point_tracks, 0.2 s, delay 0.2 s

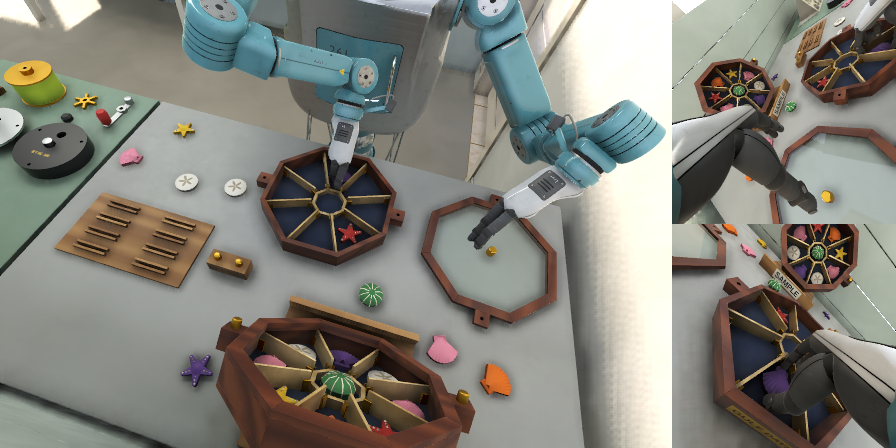R 12 -114 796, -7 54 84, -30 79 -54, 29, tips 15 16 124, 15 76 125, 7 45 64. L 299 4 615, -7 54 84, 86 -39 32, 96, tips 15 12 123, 21 -106 124, 4 -106 125. Base. Camera 629, 7 -54 -84
0: (345.0, 136.9, 0.696)
1: (343.2, 167.9, 0.809)
2: (337.2, 182.6, 0.783)
3: (0.015, 0.016, 0.124)
4: (0.015, 0.076, 0.125)
5: (0.007, 0.045, 0.064)
10: (535.5, 183.0, 0.514)
11: (519.8, 213.0, 0.633)
12: (475.1, 237.6, 0.596)
13: (0.015, 0.012, 0.123)
14: (0.021, -0.106, 0.124)
15: (0.004, -0.106, 0.125)
base: (0.000, 0.000, 0.000)

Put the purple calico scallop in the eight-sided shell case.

0: (343.7, 139.5, 0.688)
1: (343.3, 166.4, 0.805)
2: (336.9, 182.9, 0.782)
3: (0.015, 0.015, 0.125)
4: (0.015, 0.077, 0.125)
10: (535.5, 183.0, 0.514)
11: (519.8, 213.0, 0.633)
12: (475.1, 237.7, 0.596)
